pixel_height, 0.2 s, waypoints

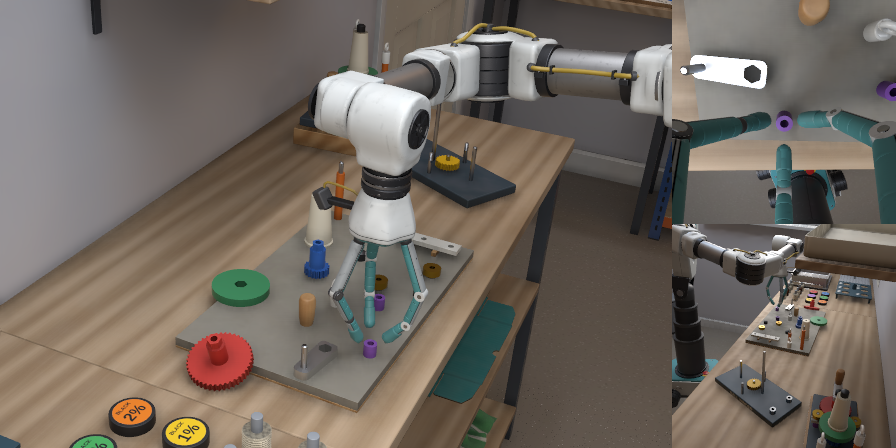R 86 688 997, 0 100 0, 82 0 57, 30, tips 0 -21 200, 18 11 200, -18 11 200. Base. Camera 746, 3 47 88, 100 -6 0

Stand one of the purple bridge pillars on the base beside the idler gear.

R370342036500500500490t500505500i495497500m504497500 B500500500
